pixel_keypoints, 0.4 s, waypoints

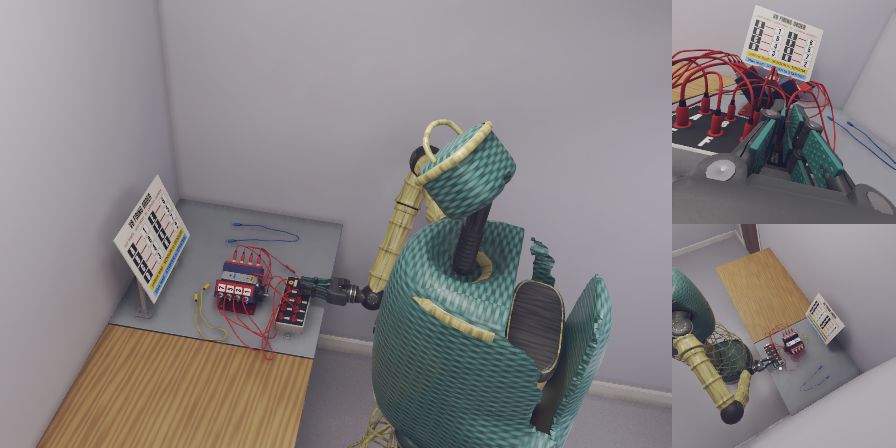R -104 207 1997, -98 -17 6, 15 -63 76, 9. Base. Camera 1534, 8 -76 -65

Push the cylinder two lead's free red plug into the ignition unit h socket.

R502602504468597506468590502 B500500500
